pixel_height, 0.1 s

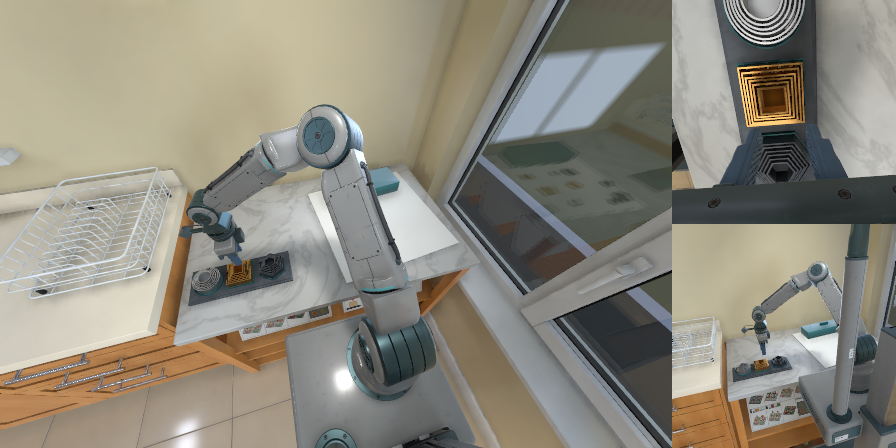R -313 615 376, -1 100 1, -27 -1 96, 41. Base. Head -15 51. Camera 735, 0 77 64, 100 0 0

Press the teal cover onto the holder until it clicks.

R249242139500499499500 B500500500 E500500
